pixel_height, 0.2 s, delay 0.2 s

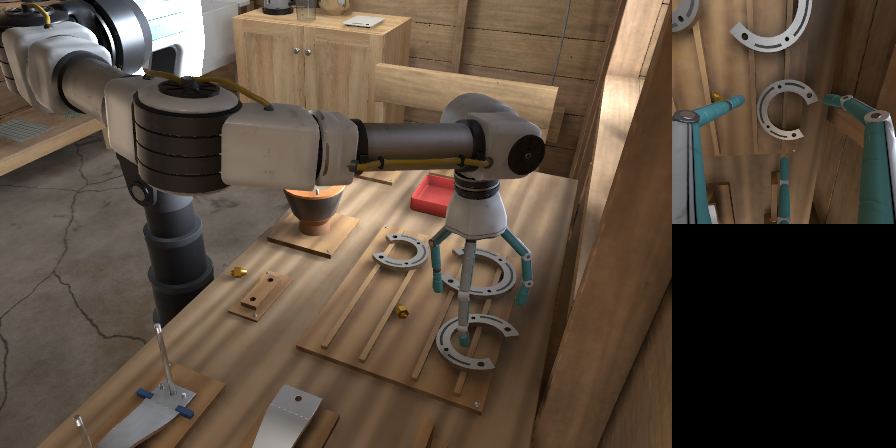R 215 550 622, 12 99 -4, 60 -10 -79, 133, tips 0 -73 200, 63 36 200, -63 37 199. Camera 630, 0 54 84, 100 -1 0

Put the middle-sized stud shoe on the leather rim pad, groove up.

R476325046499501497501t500500500i500500500m500500500
